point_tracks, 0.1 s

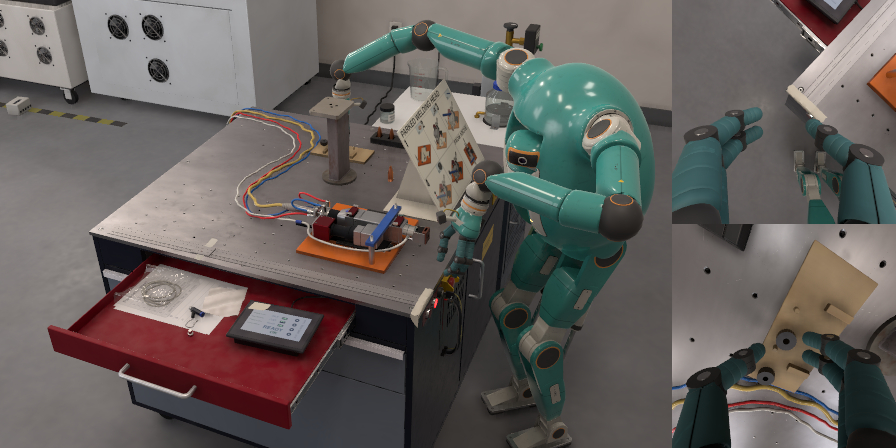R 20 -294 2613, 2 85 52, 10 52 -85, 40, tips 0 -30 145, 12 28 146, -12 28 147. L 261 93 1815, -33 85 41, -27 -50 82, 47, tips 0 33 146, 12 -32 146, -12 -31 146. Base. Camera 2002, -3 -84 -54
0: (340.6, 102.8, 2.550)
1: (340.1, 132.2, 2.638)
2: (342.0, 139.8, 2.587)
3: (0.000, -0.030, 0.145)
4: (0.012, 0.028, 0.146)
5: (-0.012, 0.028, 0.147)
10: (466.4, 218.9, 1.765)
11: (440.5, 254.8, 1.842)
12: (451.7, 270.4, 1.787)
13: (0.000, 0.033, 0.146)
14: (0.012, -0.032, 0.146)
15: (-0.012, -0.031, 0.146)
base: (0.000, 0.000, 0.000)

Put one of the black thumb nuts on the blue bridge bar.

0: (340.6, 106.4, 2.557)
1: (340.1, 135.6, 2.646)
2: (342.0, 143.2, 2.594)
3: (0.000, -0.029, 0.145)
10: (466.5, 218.9, 1.765)
11: (440.5, 254.7, 1.842)
12: (451.7, 270.4, 1.787)
13: (0.000, 0.033, 0.145)
14: (0.012, -0.031, 0.146)
